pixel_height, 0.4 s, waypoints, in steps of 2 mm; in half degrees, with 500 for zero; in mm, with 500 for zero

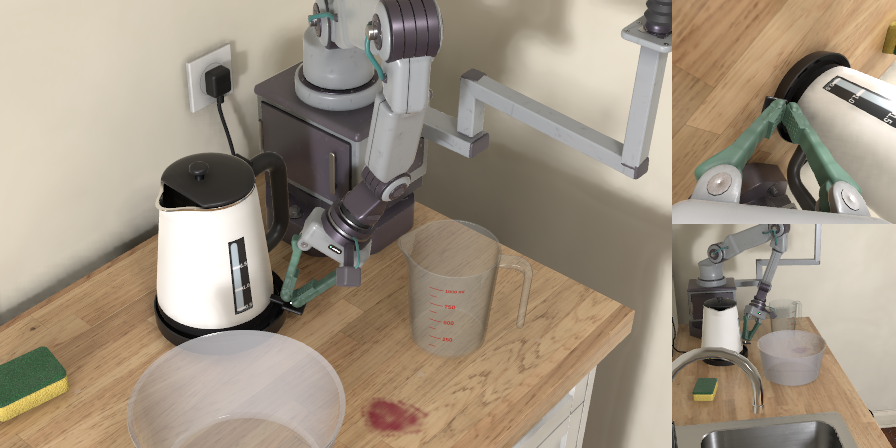R -60 961 1135, -54 84 -2, -84 -53 13, 0. Camera 1924, 0 60 80, 100 1 0

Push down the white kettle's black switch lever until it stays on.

R301267503499499500535
